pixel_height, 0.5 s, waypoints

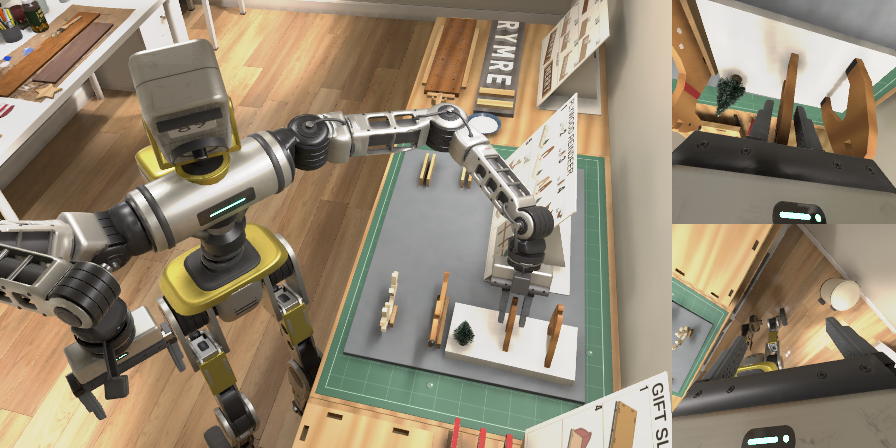R -326 741 422, 0 100 0, -81 0 -58, 110. L 290 1025 708, -13 91 -40, 95 1 -30, 30. Base. Camera 1141, -5 72 70, 100 7 0

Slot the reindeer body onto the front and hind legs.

R138384401 L514305158500500499500 B500500500
